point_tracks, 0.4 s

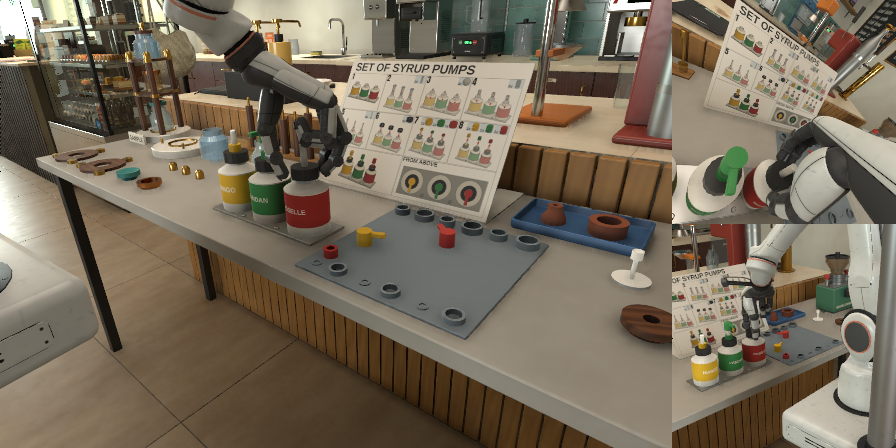R -56 -100 753, 4 92 40, 94 -17 30, 53, tips 21 30 176, 34 104 178, 9 104 178, -14 57 94, -31 56 85. Base. Camera 338, -4 -91 -41
0: (297.2, 92.7, 0.705)
1: (281.6, 167.5, 0.742)
2: (322.3, 162.1, 0.764)
3: (0.021, 0.030, 0.176)
4: (0.034, 0.104, 0.178)
5: (0.009, 0.104, 0.178)
6: (-0.014, 0.057, 0.094)
7: (-0.031, 0.056, 0.085)
base: (0.000, 0.000, 0.000)

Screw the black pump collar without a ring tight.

0: (297.2, 92.0, 0.703)
1: (283.1, 167.9, 0.736)
2: (320.7, 160.4, 0.769)
3: (0.020, 0.029, 0.176)
6: (-0.014, 0.057, 0.093)
7: (-0.029, 0.055, 0.085)
